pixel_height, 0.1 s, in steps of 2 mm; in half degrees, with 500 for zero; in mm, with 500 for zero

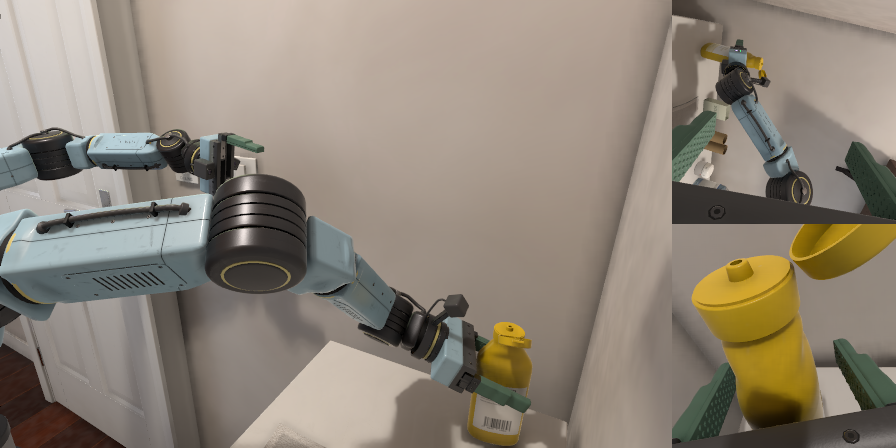R 262 422 481, 90 35 -25, -27 0 -96, 82. L -155 182 744, 84 17 -51, 15 -99 -9, 110. Camera 1372, 0 34 94, 100 0 0

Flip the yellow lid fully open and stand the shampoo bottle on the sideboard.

R505375477500500500528 L253179595
